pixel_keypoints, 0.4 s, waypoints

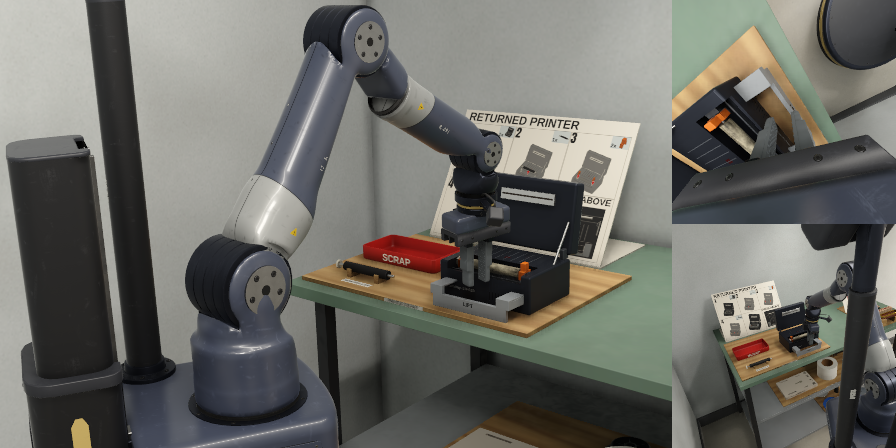R 239 89 1655, 5 94 35, -86 22 -46, 23. Base. Camera 608, -5 -96 -26

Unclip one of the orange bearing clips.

R648455486664547488639553500 B500500500
